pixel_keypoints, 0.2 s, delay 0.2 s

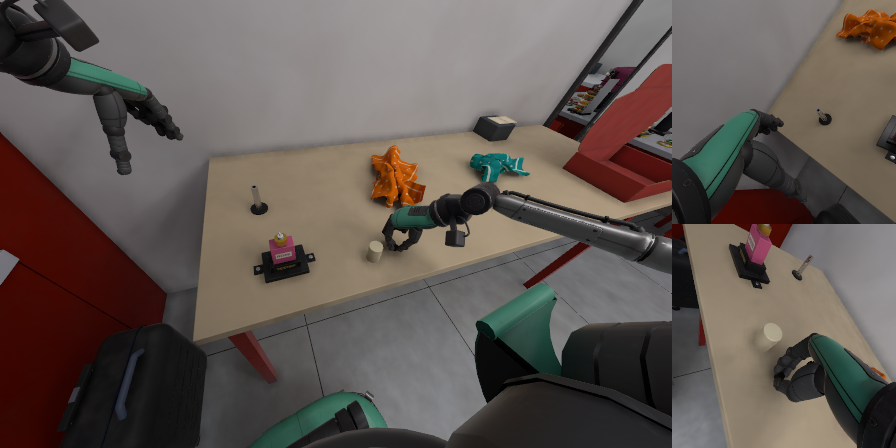R 155 55 574, -6 69 72, -87 -39 29, 5, tips 15 36 124, 24 55 126, 7 57 126, -10 40 64, -21 39 58. L -310 -127 376, -7 69 72, -16 71 -69, 96, tips 15 12 123, 21 -106 124, 4 -106 125, -13 -107 122, -28 -104 102. Camera 460, 6 -69 -72

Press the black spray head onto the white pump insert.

R574472474563527480556522476t502516495i498492497m499491496r500500495l500500496 L268257500
